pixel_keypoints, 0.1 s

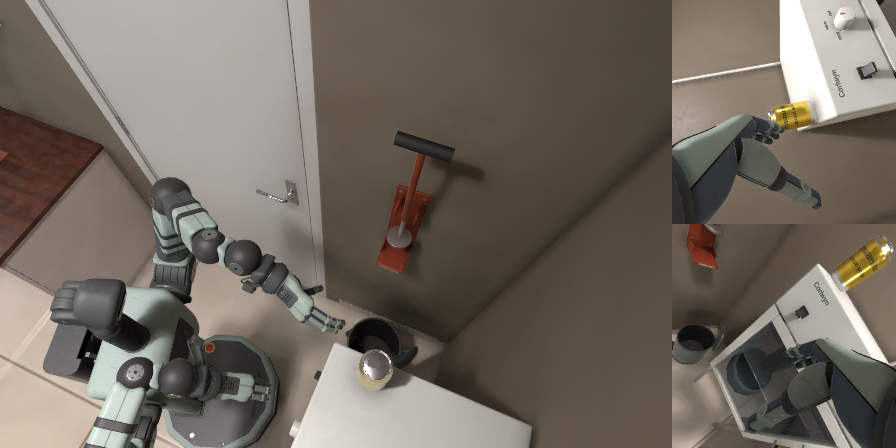R -208 375 947, 0 48 88, 100 5 -3, 81, tips 13 -10 103, 18 89 104, 3 90 105, -11 90 102. L -19 174 851, 76 18 63, -34 -71 62, 81, tips 13 10 103, 18 -89 104, 3 -89 105, -11 -90 102. Camera 2261, 0 -48 -88

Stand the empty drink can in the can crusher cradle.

R399729500 L433631504481606490491672490
